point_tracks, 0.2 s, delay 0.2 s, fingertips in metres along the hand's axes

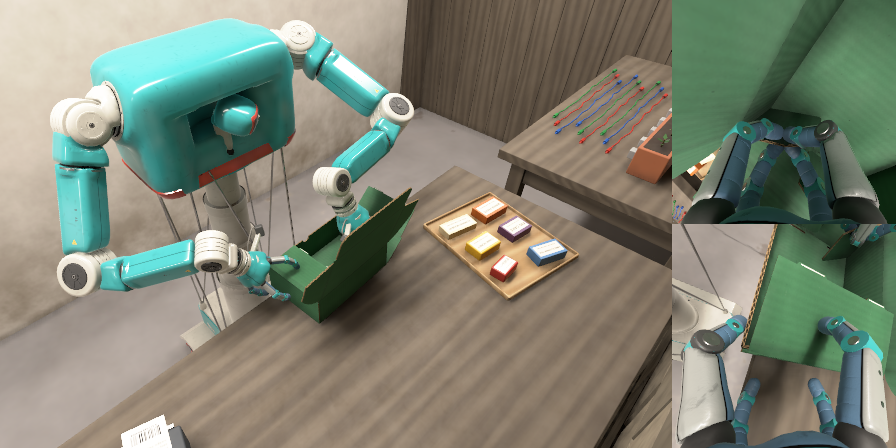R -137 133 1092, 55 36 75, 39 69 -61, 92, tips 0 -56 124, 53 0 124, 0 50 125, -49 0 125. L 80 56 1174, 42 72 56, -74 63 -25, 2, tips 0 8 117, 10 0 119, 0 -7 118, -7 0 118. Base. Camera 1676, -2 -74 -67
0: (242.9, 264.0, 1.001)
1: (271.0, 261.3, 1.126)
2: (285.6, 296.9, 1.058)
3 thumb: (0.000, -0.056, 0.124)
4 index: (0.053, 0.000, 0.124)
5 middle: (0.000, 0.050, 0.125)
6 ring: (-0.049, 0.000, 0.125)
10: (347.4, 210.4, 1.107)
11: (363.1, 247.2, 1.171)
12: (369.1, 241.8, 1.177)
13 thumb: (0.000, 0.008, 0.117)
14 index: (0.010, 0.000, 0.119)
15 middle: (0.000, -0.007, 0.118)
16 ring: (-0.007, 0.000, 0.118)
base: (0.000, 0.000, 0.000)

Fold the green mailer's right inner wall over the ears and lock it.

0: (250.4, 264.4, 0.995)
1: (272.9, 258.7, 1.121)
2: (285.4, 295.7, 1.072)
3 thumb: (0.000, -0.051, 0.123)
4 index: (0.046, 0.000, 0.123)
5 middle: (0.000, 0.047, 0.124)
6 ring: (-0.047, 0.000, 0.124)
10: (348.1, 214.2, 1.120)
11: (363.0, 250.0, 1.186)
12: (368.5, 245.1, 1.191)
13 thumb: (0.000, -0.013, 0.100)
14 index: (-0.025, 0.000, 0.084)
15 middle: (0.000, 0.025, 0.086)
16 ring: (0.025, 0.000, 0.085)
